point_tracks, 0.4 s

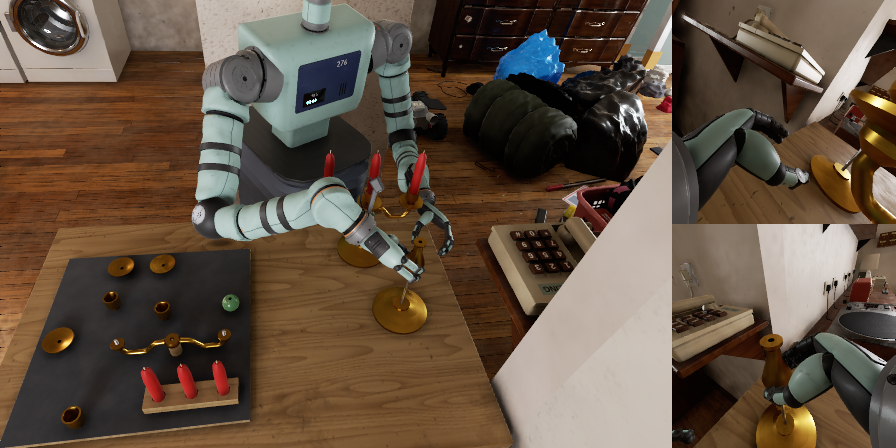R 149 73 824, 66 31 68, 35 68 -65, 32, tips 12 16 104, 17 61 105, 3 60 105. L 215 49 997, -42 80 -42, -91 -34 24, 52, tips 13 -7 105, 18 -72 105, 4 -72 105. Base. Camera 790, 7 -70 -71
0: (375.1, 243.6, 0.742)
1: (406.2, 251.5, 0.840)
2: (418.7, 271.1, 0.807)
3: (0.012, 0.016, 0.104)
4: (0.017, 0.061, 0.105)
5: (0.003, 0.060, 0.105)
10: (443.1, 203.4, 1.048)
11: (412.5, 238.4, 1.006)
12: (442.2, 249.3, 0.989)
13: (0.013, -0.007, 0.105)
14: (0.018, -0.072, 0.105)
15: (0.004, -0.072, 0.105)
base: (0.000, 0.000, 0.000)

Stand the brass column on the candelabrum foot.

0: (372.0, 262.3, 0.777)
1: (403.4, 270.4, 0.871)
2: (411.7, 284.3, 0.848)
3: (0.015, 0.034, 0.100)
4: (0.017, 0.049, 0.102)
5: (0.004, 0.055, 0.103)
10: (443.0, 203.3, 1.048)
11: (412.4, 238.4, 1.006)
12: (442.1, 249.2, 0.989)
15: (0.004, -0.071, 0.105)
